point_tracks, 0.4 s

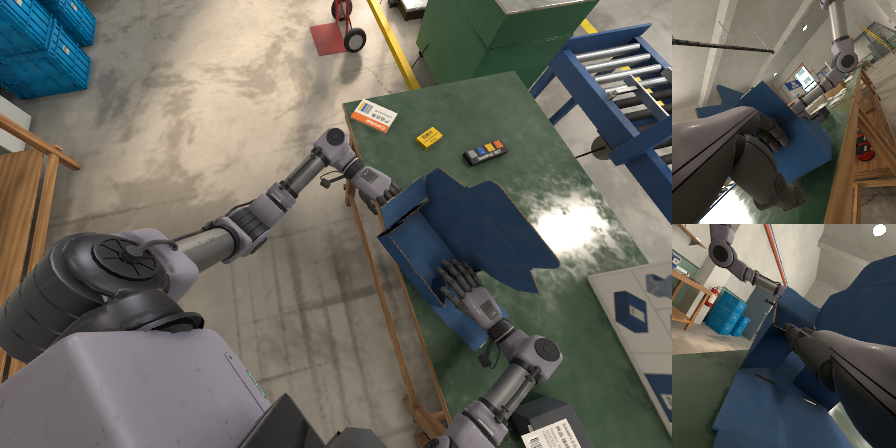R 318 197 747, -38 -14 91, -39 -87 -30, 28, tips 53 105 74, 30 143 97, 5 153 102, -20 144 97, -44 121 86. L 136 -28 729, 47 69 55, -55 -25 80, 58, tips 15 -9 124, 24 -81 125, 5 -84 126, -14 -85 122, -36 -85 109. Base. Camera 1597, 0 -36 -93
0: (483.1, 309.9, 0.637)
1: (447.6, 297.8, 0.754)
2: (443.2, 284.5, 0.740)
3: (0.053, 0.105, 0.074)
4: (0.030, 0.143, 0.097)
5: (0.005, 0.153, 0.102)
6: (-0.020, 0.144, 0.097)
7: (-0.044, 0.121, 0.086)
10: (366.2, 179.5, 0.663)
11: (374.0, 210.0, 0.760)
12: (393.5, 216.3, 0.698)
13: (0.015, -0.009, 0.124)
14: (0.024, -0.081, 0.125)
15: (0.005, -0.084, 0.126)
16: (-0.014, -0.085, 0.122)
17: (-0.036, -0.085, 0.109)
base: (0.000, 0.000, 0.000)

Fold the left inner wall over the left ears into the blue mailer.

0: (479.1, 309.2, 0.638)
1: (445.4, 298.7, 0.755)
2: (440.4, 284.8, 0.743)
3: (0.053, 0.103, 0.076)
6: (-0.021, 0.144, 0.097)
7: (-0.043, 0.116, 0.092)
10: (377.5, 193.6, 0.662)
11: (378.9, 219.4, 0.769)
12: (400.4, 229.4, 0.711)
13: (0.015, -0.011, 0.124)
14: (0.024, -0.085, 0.125)
15: (0.005, -0.088, 0.126)
16: (-0.014, -0.083, 0.122)
17: (-0.036, -0.083, 0.109)
base: (0.000, 0.000, 0.001)
